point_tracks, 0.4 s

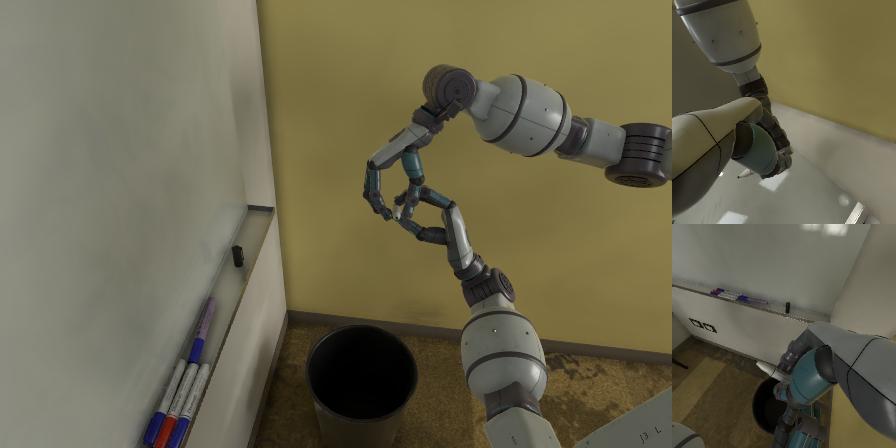R 121 -29 985, 11 97 23, -99 8 15, 19, tips 21 38 153, 31 77 154, 6 79 155. L 135 -27 1038, -97 -25 5, -23 93 28, 12, tips 21 -48 153, 29 -79 154, 6 -81 154. Camera 1427, 0 -76 -64
0: (390.6, 148.0, 0.957)
1: (405.8, 207.6, 0.982)
2: (385.9, 209.3, 0.988)
3: (0.021, 0.038, 0.153)
4: (0.031, 0.077, 0.154)
5: (0.006, 0.079, 0.155)
10: (455.6, 224.9, 1.032)
11: (397.6, 217.4, 1.042)
12: (401.6, 203.2, 1.033)
13: (0.021, -0.048, 0.153)
14: (0.029, -0.079, 0.154)
15: (0.006, -0.081, 0.154)

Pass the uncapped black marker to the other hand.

0: (390.7, 147.0, 0.957)
1: (407.3, 206.5, 0.981)
2: (384.5, 208.5, 0.988)
3: (0.022, 0.035, 0.153)
4: (0.030, 0.080, 0.155)
5: (0.006, 0.081, 0.155)
10: (455.6, 224.8, 1.032)
11: (398.3, 214.7, 1.040)
12: (400.9, 205.8, 1.035)
13: (0.023, -0.058, 0.150)
14: (0.029, -0.072, 0.152)
15: (0.005, -0.077, 0.153)
